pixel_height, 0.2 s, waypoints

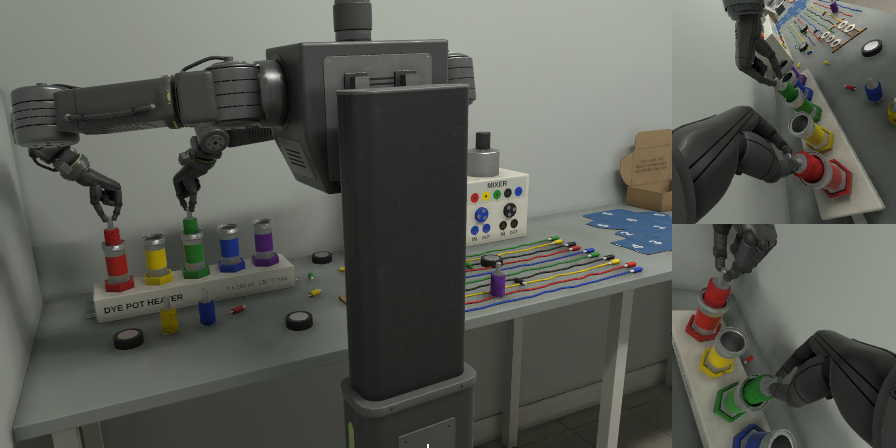R -365 297 1285, 0 100 0, -79 0 61, 2, tips 13 28 104, 13 48 105, 5 38 53, -9 36 47, -18 35 43. L -525 296 1216, 0 100 0, -79 0 -61, 2, tips 13 -29 104, 13 -48 105, 5 -38 53, -9 -36 47, -18 -36 43. Base. Camera 528, -1 27 96, 100 4 0

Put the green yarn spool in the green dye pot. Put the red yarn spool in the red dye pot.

R189219199500500500498t501509498i501491497m500500500r500499500l500500500 L111229200500500500498t501492498i501508497m500501500r500501501l500500500
